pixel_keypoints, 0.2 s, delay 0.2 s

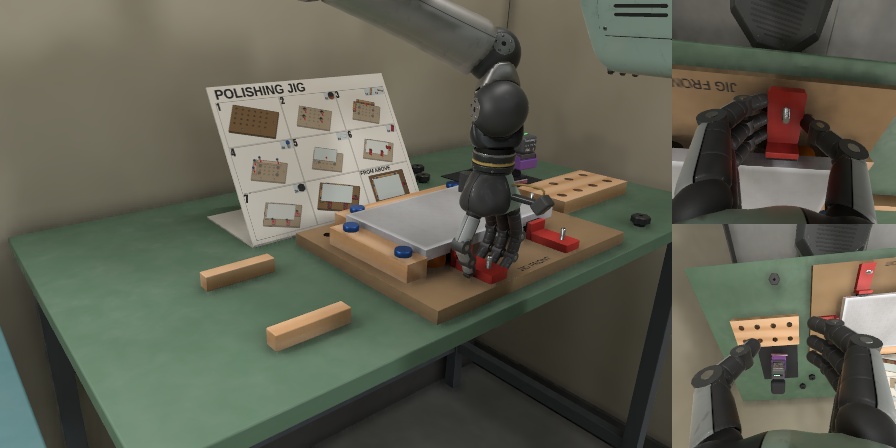R 551 -294 1052, -1 93 36, -80 21 -56, 54, tips 0 -37 145, 23 35 146, 0 34 146, -23 35 146. L 223 58 872, -1 93 37, -79 22 -57, 34, tips 0 27 144, 23 -24 146, 0 -25 146, -23 -25 146. Base. Camera 405, 0 -93 -36

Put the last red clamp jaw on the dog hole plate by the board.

R808157500806260502784263499t500500500i500500500m500500500r500500500 L652444500628564495658546506t500510500i500490500m500490500r500491500 B500500500
